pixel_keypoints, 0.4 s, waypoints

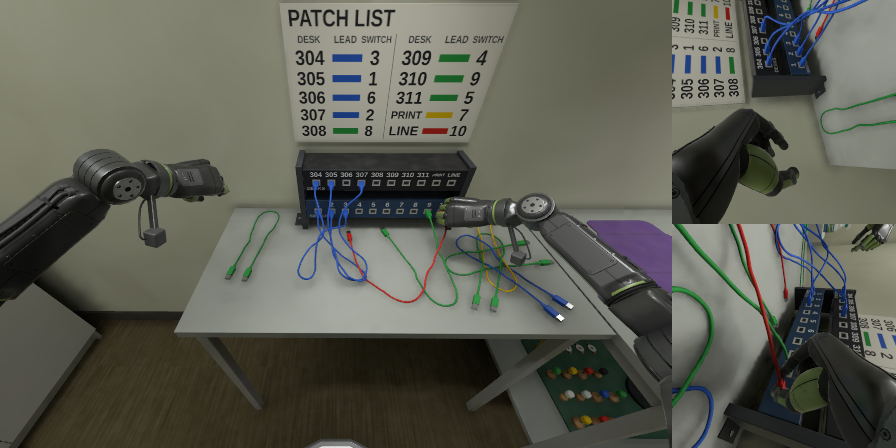R 315 -14 718, -1 -2 100, -100 0 -1, 4, tips 15 33 125, 15 61 126, 6 44 74, -10 40 66, -21 39 59. L -298 -67 592, -32 11 94, -89 31 -34, 15, tips 15 -26 124, 15 -68 125, 7 -43 74, -10 -40 66, -22 -39 59. Base. Head 0 42. Camera 1350, 0 -75 -67

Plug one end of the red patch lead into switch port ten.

R630492502610492501605492501t500503500i500497500m500500500r500500500l500500500 L364436500368458502380454498t500500500i500501500m500500500r500500500l501500499 B500500500
